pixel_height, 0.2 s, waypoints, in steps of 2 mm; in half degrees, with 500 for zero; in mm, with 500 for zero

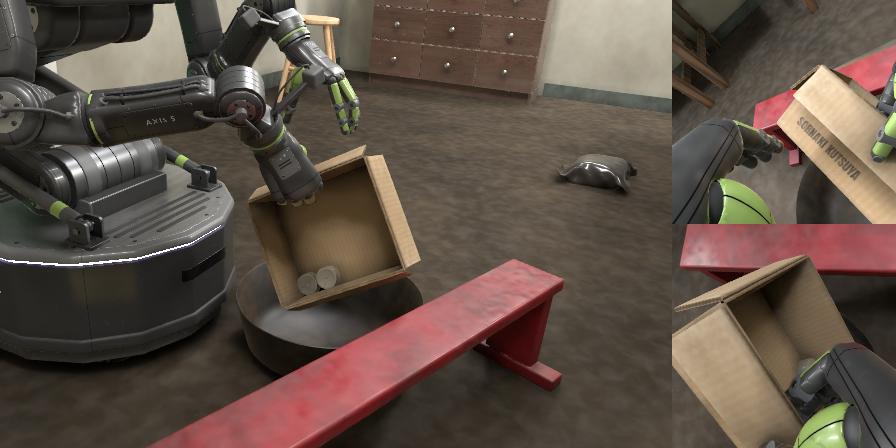R -24 321 925, 12 47 87, 55 70 -45, 12, tips 16 25 124, 21 54 126, 3 51 125, -12 48 121, -27 48 108. L -19 247 1026, 0 100 0, -91 0 41, 96, tips 15 12 123, 21 -106 124, 4 -106 125, -13 -107 122, -28 -104 102. Camera 690, 3 39 92, 100 -6 0

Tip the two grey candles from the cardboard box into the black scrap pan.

R307183180515508494488t499537485i498475488m501492496r501496498l500500500 L315121221
